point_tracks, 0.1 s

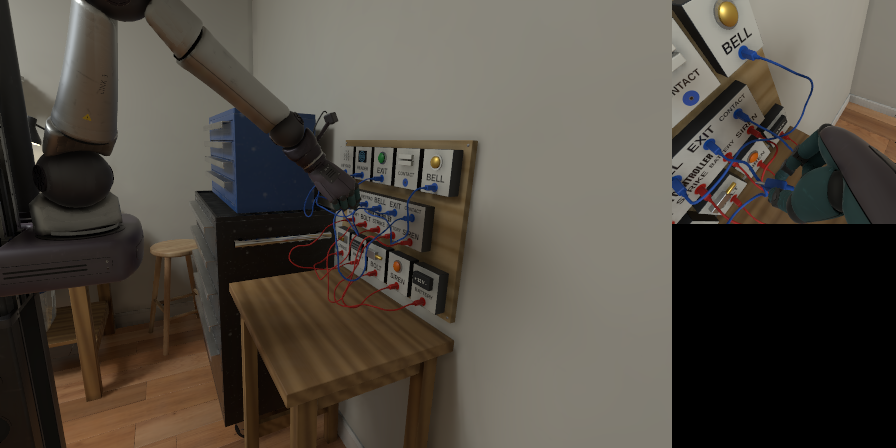R 35 -50 828, 25 55 80, 71 46 -54, 0, tips 16 37 125, 16 59 126, 6 45 65, -10 42 58, -21 41 52. Base. Camera 456, 4 -97 -23
0: (337.3, 170.2, 0.732)
1: (346.2, 201.2, 0.833)
2: (352.1, 204.6, 0.822)
3: (0.016, 0.037, 0.125)
4: (0.016, 0.059, 0.126)
5: (0.006, 0.045, 0.065)
6: (-0.010, 0.042, 0.058)
7: (-0.021, 0.041, 0.052)
base: (0.000, 0.000, 0.000)

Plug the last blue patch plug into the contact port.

0: (346.0, 154.8, 0.737)
1: (360.0, 187.4, 0.833)
2: (364.9, 191.1, 0.820)
3: (0.016, 0.046, 0.122)
4: (0.018, 0.050, 0.123)
6: (-0.010, 0.043, 0.058)
